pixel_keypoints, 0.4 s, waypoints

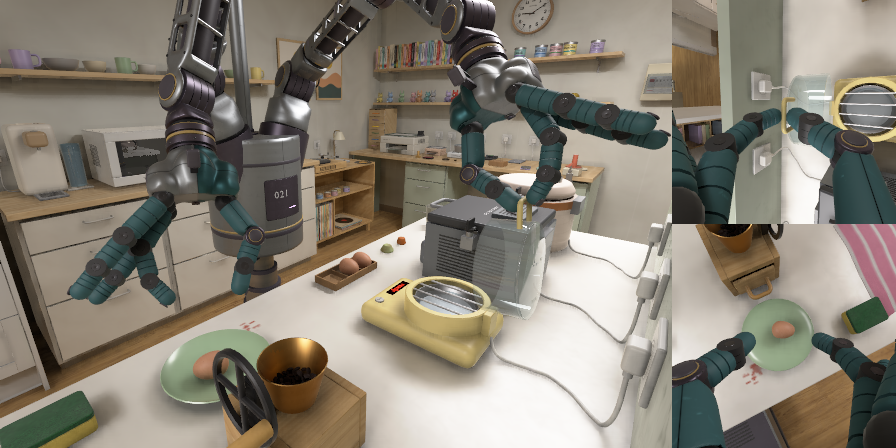R -217 99 584, 16 96 -21, -93 8 -37, 84, tips 0 -58 232, 37 158 212, 0 55 234, -37 155 215. L 290 -49 554, 13 94 -32, -63 33 71, 6, tips 0 19 232, 37 -162 209, 0 -15 235, -37 -162 209. Camera 436, -1 -95 -33

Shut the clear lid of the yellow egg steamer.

R361470500400567502330580499t500499500i500506495m500500500r500509492 L624355569638449565649441574t500495498i500513511m500508497r500513511
